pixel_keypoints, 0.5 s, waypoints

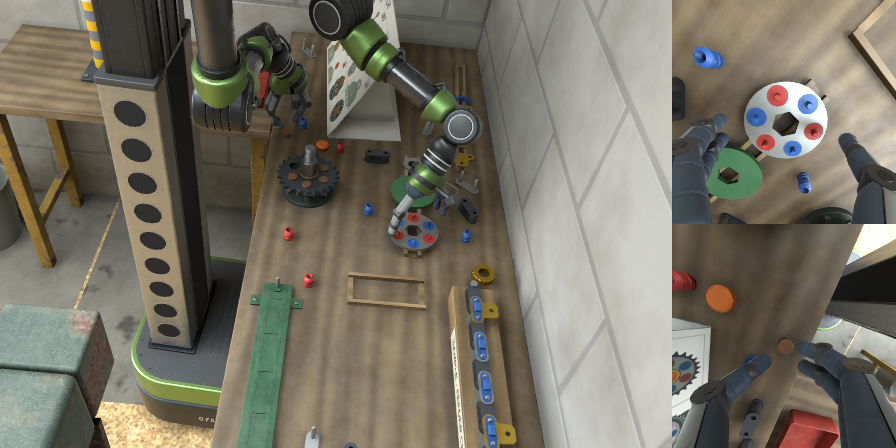R -122 -263 1649, -8 69 72, -93 20 -30, 27, tips 0 -22 146, 12 22 147, -12 22 147. L 178 -12 1439, -8 69 72, -81 37 -45, 122, tips 0 70 145, 12 -69 146, -12 -69 147. Base. Camera 1894, 8 -69 -72

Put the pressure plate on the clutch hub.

R451299515458356514443360515t500500500i500500500m500500500 L589430500554510499604472501t500500500i500500500m500499500 B500500500
